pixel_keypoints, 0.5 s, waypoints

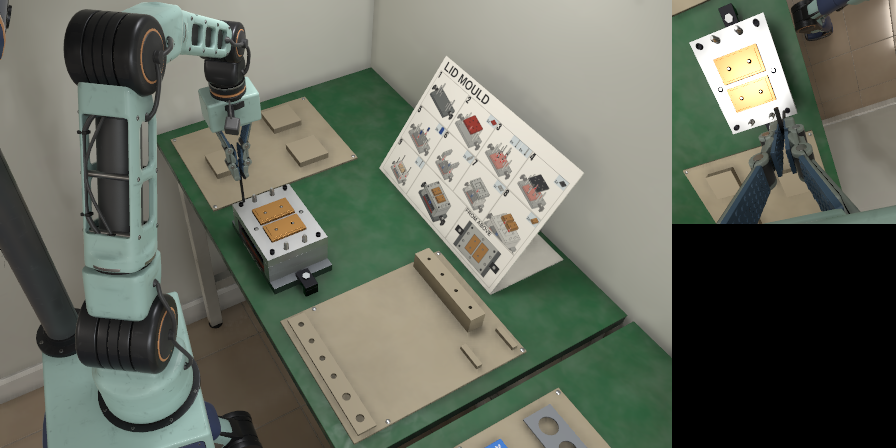R -188 -108 1301, 0 69 72, -90 31 -29, 4. Base. Camera 1059, 1 -68 -73

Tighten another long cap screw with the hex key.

R395339503402408505400418501 B500500500
